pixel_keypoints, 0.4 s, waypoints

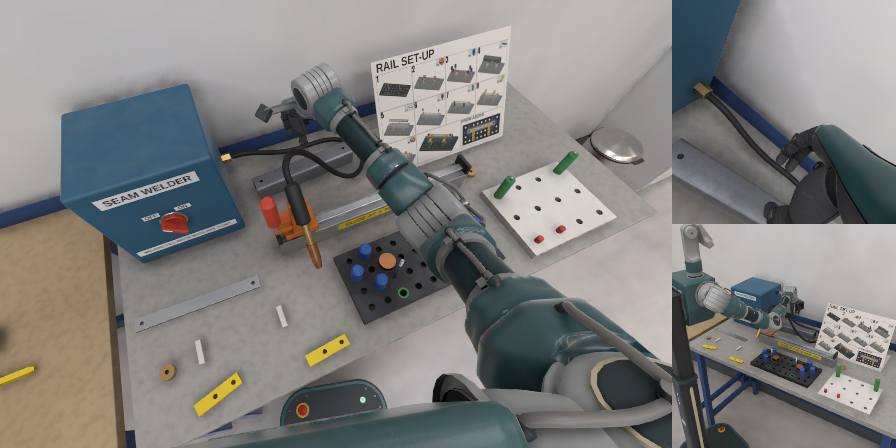R -96 -218 768, 1 50 86, -48 -76 45, 43, tips 15 17 124, 24 76 126, 6 75 126, -10 40 66, -22 39 60. Base. Head -9 59. Camera 701, 0 -51 -86

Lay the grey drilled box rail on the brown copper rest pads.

R456307500467380502458358498t500500500i500499500m500500500r500500500l501500499 B500497500
